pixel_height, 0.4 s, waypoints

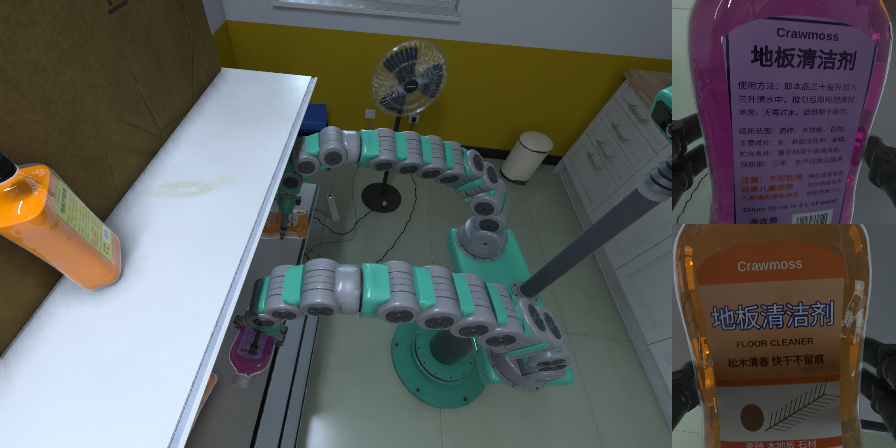R -165 847 645, -21 98 -1, -7 0 100, 96, tips 0 -60 146, 12 53 147, -12 52 147. L -187 846 258, -24 97 3, -95 -24 21, 98, tips 0 59 146, 12 -56 146, -12 -55 147. Camera 930, 2 80 60, 100 -3 0

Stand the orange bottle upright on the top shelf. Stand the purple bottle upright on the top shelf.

R318214161499502542485t500530500i500475499m500477499 L294322174471526533486t500469499i500525499m500524499
